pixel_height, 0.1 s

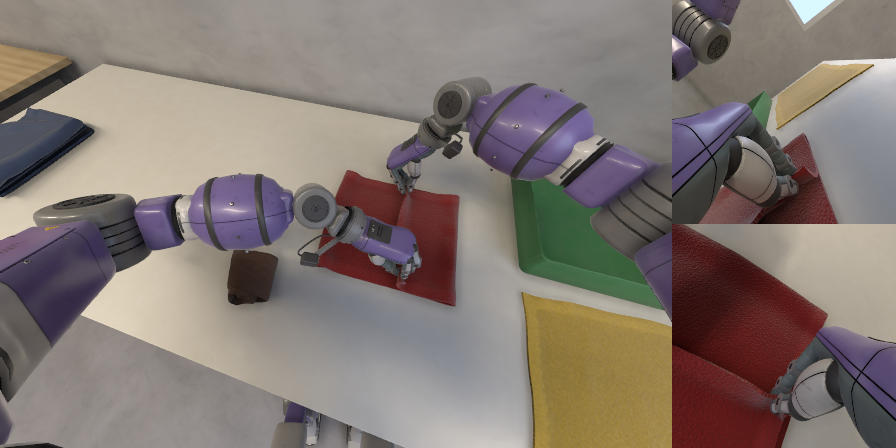R 175 449 387, 31 94 -12, -87 33 35, 0, tips 16 42 125, 22 54 127, 2 48 125, -12 47 122. L 129 447 170, 40 91 -11, -87 41 25, 0, tips 15 -37 124, 21 -51 126, 6 -52 127, -12 -47 122. Base. Head 5 58. Camera 484, 0 85 53, 100 0 0

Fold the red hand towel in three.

R406183045501500504501t500486499i499513499m501518501r498527502 L401268046501500505505t500509499i500483500m498481500r499476500 B500500500
